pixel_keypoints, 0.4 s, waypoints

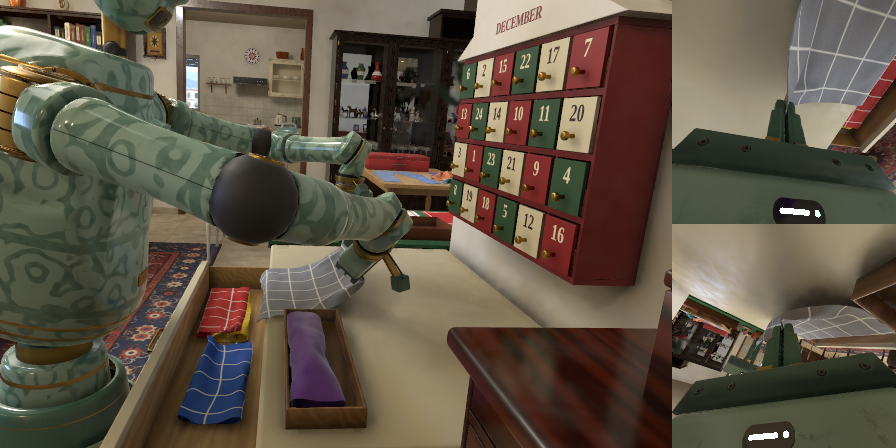R 43 91 923, -13 46 88, -70 58 -41, 3. L 17 32 1168, -10 96 25, -99 -7 -12, 2. Base. Camera 1118, 6 -98 -21

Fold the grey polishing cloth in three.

R538544506531575507520589504 L512456505506528504511529503
